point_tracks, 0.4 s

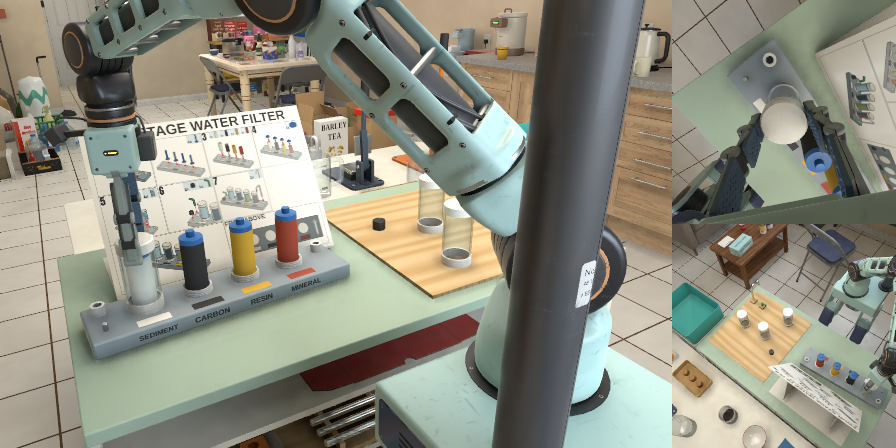R -303 28 818, 2 92 40, -21 -39 90, 54. Base. Camera 483, -2 -92 -39
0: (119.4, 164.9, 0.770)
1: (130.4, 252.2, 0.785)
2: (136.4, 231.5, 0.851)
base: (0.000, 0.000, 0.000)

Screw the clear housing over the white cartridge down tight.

0: (119.5, 164.7, 0.771)
1: (129.2, 254.2, 0.778)
2: (137.5, 229.9, 0.858)
